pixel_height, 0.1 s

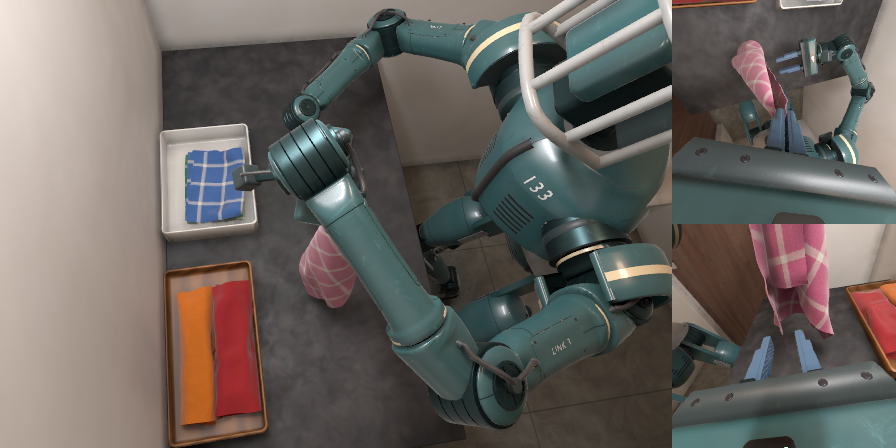R 50 906 434, 33 33 -88, -94 1 -34, 31. L 35 614 335, 17 92 36, 15 -38 91, 2. Camera 1063, 5 91 42, 100 -6 0

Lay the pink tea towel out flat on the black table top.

R335219153498497499497 L334187449500500500498
